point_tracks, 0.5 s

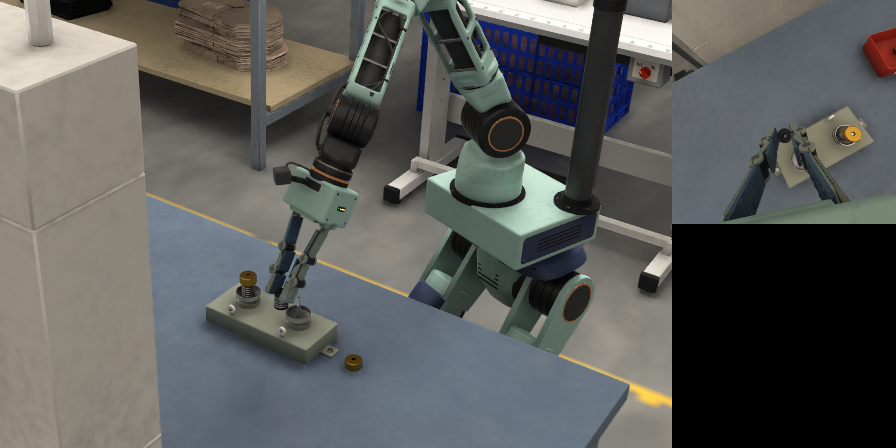R -83 97 1690, -39 91 15, -67 -39 63, 21. Base. Camera 1068, 3 -86 -50
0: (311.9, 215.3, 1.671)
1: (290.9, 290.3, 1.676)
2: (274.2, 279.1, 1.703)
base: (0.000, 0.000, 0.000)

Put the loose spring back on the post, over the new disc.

0: (328.9, 204.4, 1.710)
1: (307.1, 276.9, 1.718)
2: (293.1, 267.5, 1.741)
